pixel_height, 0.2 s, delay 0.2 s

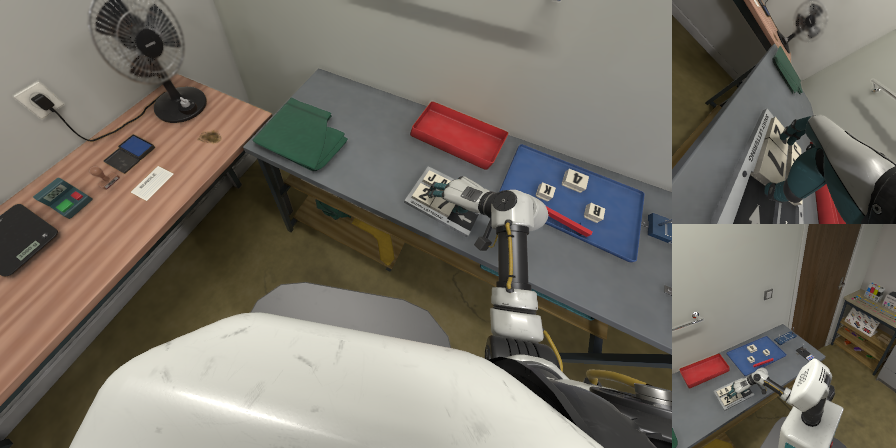R 319 644 394, 2 91 41, -80 -23 56, 68, tips 15 5 125, 24 88 126, 6 89 126, -10 40 66, -21 39 59. Base. Head 10 62. Camera 683, -1 90 45, 100 1 0

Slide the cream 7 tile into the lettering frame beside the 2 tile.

R443200038500500500501t500500500i500500500m500501500l501500500 B500500500
